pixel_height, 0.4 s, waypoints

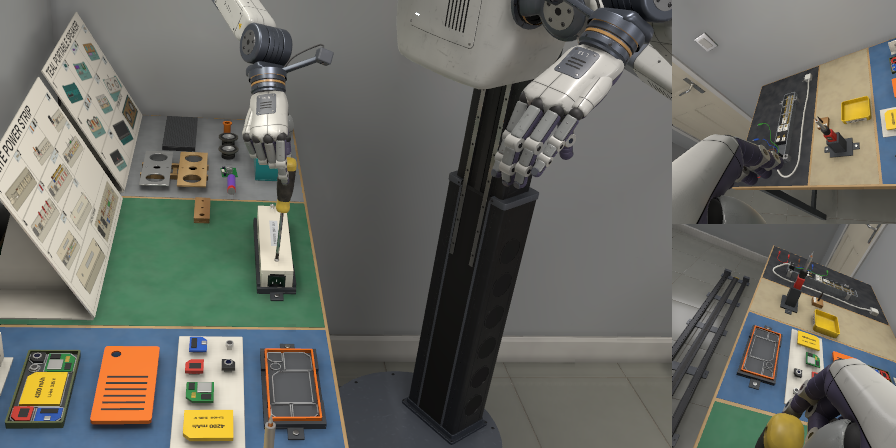R -25 620 1262, 25 97 -4, -10 -1 -99, 15, tips 14 26 124, 16 67 125, 6 45 63, -10 43 56, -22 41 51. L 273 380 865, 0 100 0, 78 0 62, 96, tips 15 12 123, 21 -106 124, 4 -106 125, -13 -107 122, -28 -104 102. Base. Camera 846, 5 49 87, 100 -10 0

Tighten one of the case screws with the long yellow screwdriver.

R284170228499482499486t508525492i503475491m500500501r500499501l501500501 L535159466 B500500500
